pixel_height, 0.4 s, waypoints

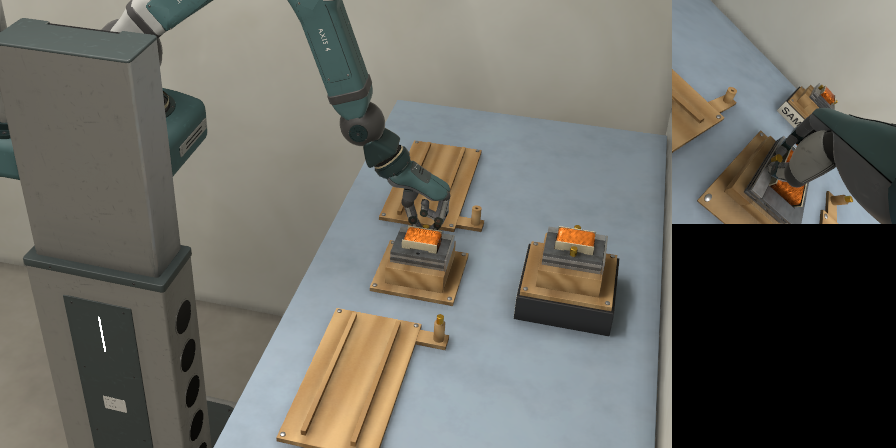R 158 998 1431, 1 100 1, 97 -1 -23, 5, tips 16 32 124, 16 59 125, 6 45 63. Base. Camera 1082, 0 57 82, 100 0 0

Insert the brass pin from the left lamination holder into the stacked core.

R425222091500500500504t499496500i499502500m500499501 B500500500
